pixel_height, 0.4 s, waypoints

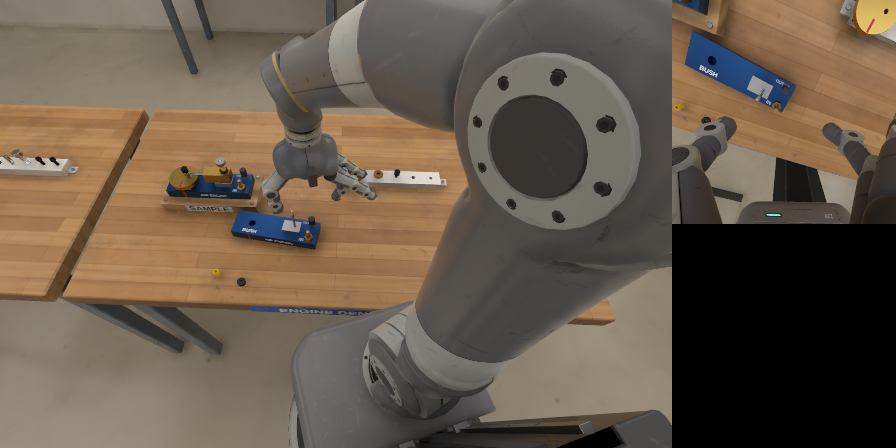R -55 553 412, -1 100 2, 97 1 25, 102, tips 0 -68 176, 30 122 160, 0 57 178, -30 124 157. Base. Camera 720, 0 85 53, 100 0 0

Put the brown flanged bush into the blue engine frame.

R316173212502490501469t500514499i500503497m500480486r500500500
